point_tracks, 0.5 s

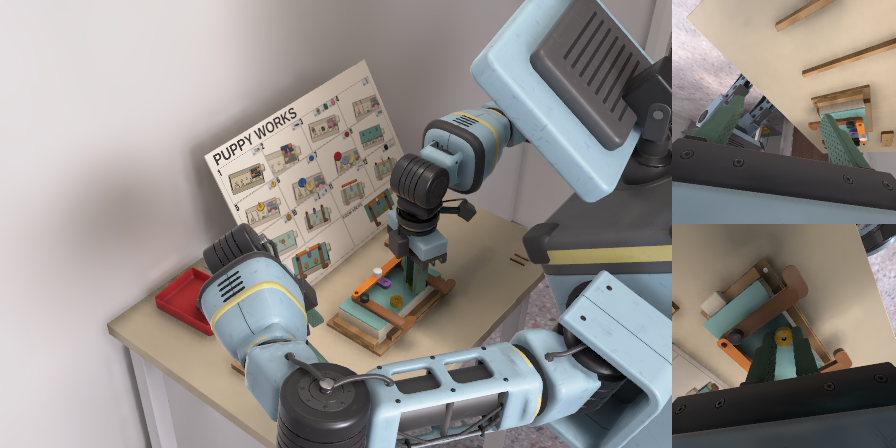R 133 95 1478, 2 78 63, 47 55 -69, 20. L -25 174 1282, 51 63 59, -15 -61 78, 90. Base. Camera 1068, -1 -78 -63
0: (416.3, 224.1, 1.403)
1: (407.1, 272.2, 1.492)
2: (419.6, 286.2, 1.464)
10: (273.2, 294.4, 1.211)
11: (313.0, 315.5, 1.325)
12: (323.0, 369.3, 1.240)
base: (0.000, 0.000, 0.000)

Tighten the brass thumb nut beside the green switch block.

0: (415.8, 224.3, 1.403)
1: (410.8, 273.2, 1.490)
2: (415.8, 285.4, 1.466)
10: (273.2, 294.5, 1.211)
11: (313.0, 315.6, 1.325)
12: (323.0, 369.3, 1.240)
